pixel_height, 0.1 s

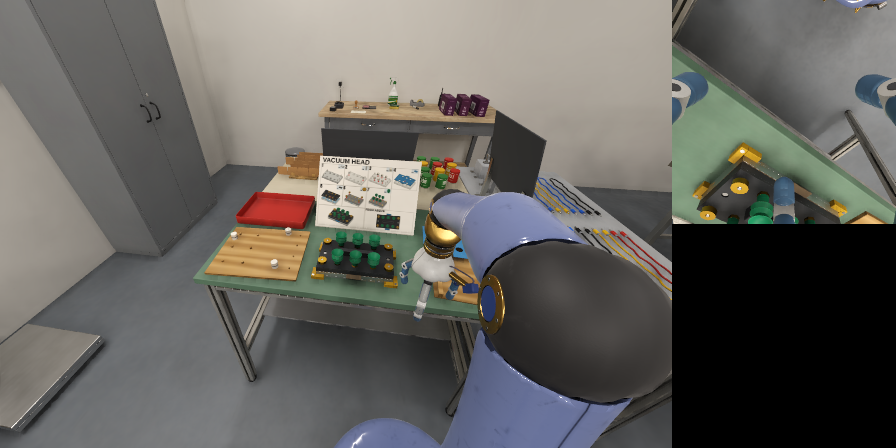R 214 507 404, 0 100 0, -100 0 -5, 109, tips 0 -65 147, 53 31 147, -53 31 147. Base. Head -3 36. Camera 665, 0 58 81, 100 0 0

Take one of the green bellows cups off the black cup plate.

R423295158500500500485t500507500i491495500m509495500 B503501499
